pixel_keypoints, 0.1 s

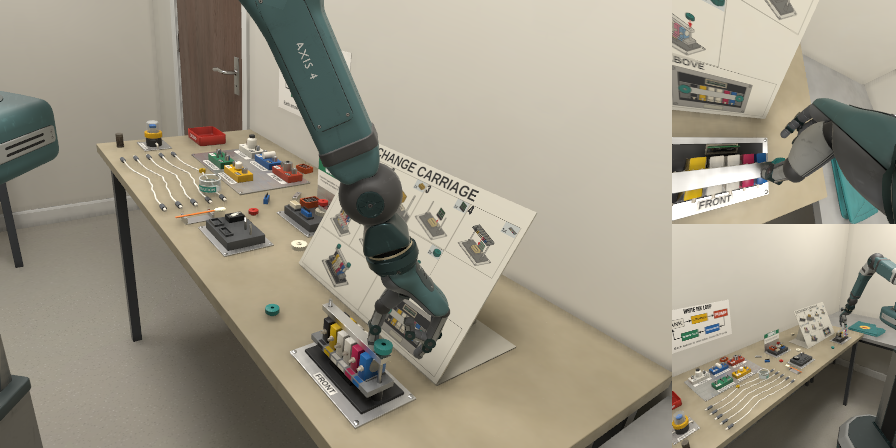R 90 168 715, -29 86 42, 95 29 7, 35, tips 15 10 125, 15 76 125, 6 44 74. Base. Camera 541, 7 -90 -42

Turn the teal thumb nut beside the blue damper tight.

R603575498558673499584685497t502507500i500500500m500500500 B500500500
